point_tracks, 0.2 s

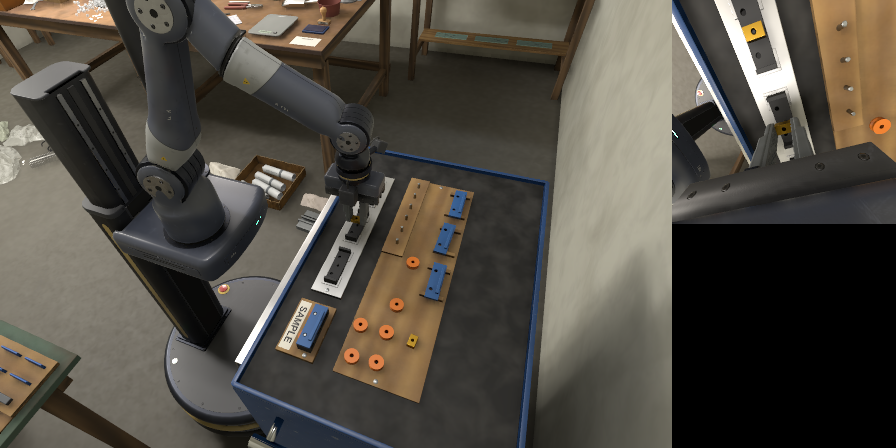R 44 -16 871, 7 67 74, 92 24 -30, 21. Base. Camera 678, -7 -67 -74
0: (353.3, 173.4, 0.782)
1: (346.5, 213.5, 0.877)
2: (364.5, 218.0, 0.864)
base: (0.000, 0.000, 0.000)

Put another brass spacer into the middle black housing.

0: (353.6, 173.4, 0.781)
1: (349.2, 214.0, 0.875)
2: (362.3, 217.3, 0.865)
